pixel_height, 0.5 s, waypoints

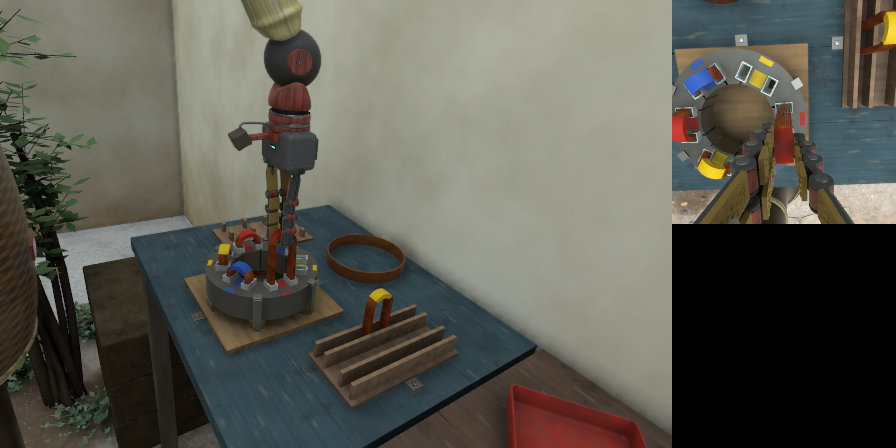R -58 319 637, 0 100 0, 56 0 -83, 17. Base. Camera 509, 4 42 91, 99 -10 0

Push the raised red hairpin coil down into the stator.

R282230188500500500515 B501500500
